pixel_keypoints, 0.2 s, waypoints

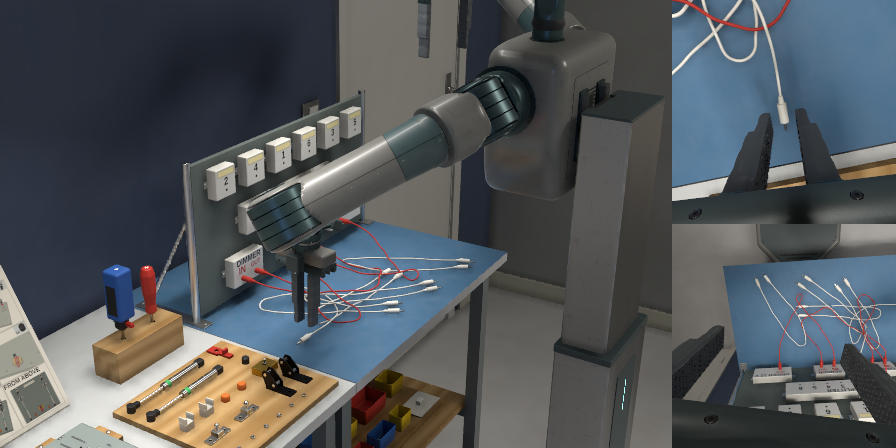R 243 -399 2110, 0 92 39, -71 27 -65, 128. L -64 201 2003, 0 94 35, 79 22 -57, 26. Base. Camera 1909, -1 -92 -38

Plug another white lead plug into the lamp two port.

R609156500626228500585243500 L469581506 B500500500
